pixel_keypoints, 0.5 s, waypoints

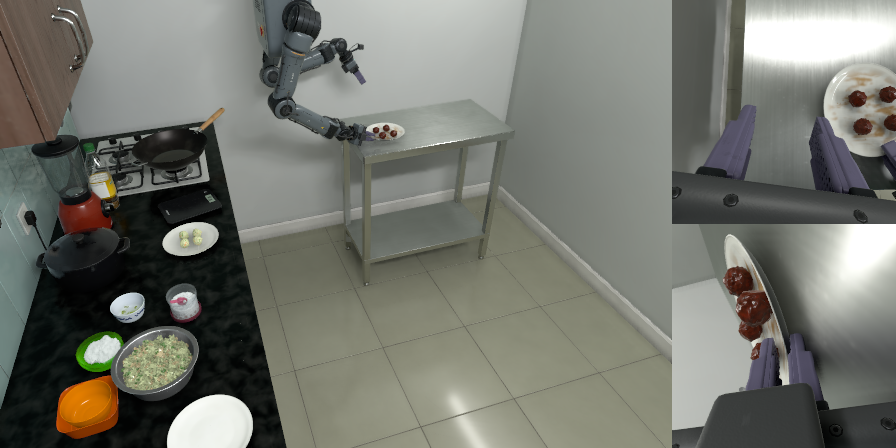R 172 -428 2410, 72 -1 69, -30 90 32, 13. L 129 -732 2482, 57 62 54, 15 57 -81, 49. Base. Camera 1088, -3 -81 -58

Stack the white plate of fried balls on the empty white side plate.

R517364501 L511255500526287500523280500
